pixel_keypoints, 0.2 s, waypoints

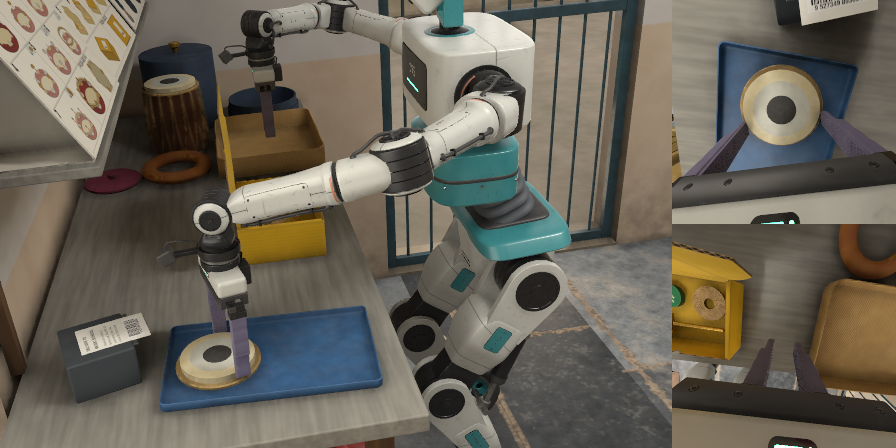R -164 -235 1873, 7 88 46, -15 -45 88, 34. L -181 211 1302, 4 89 45, -40 -40 82, 128. Base. Camera 803, -6 -89 -46

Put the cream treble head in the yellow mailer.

R428286500434362500432352500 L387592501386657488403707514 B500500500
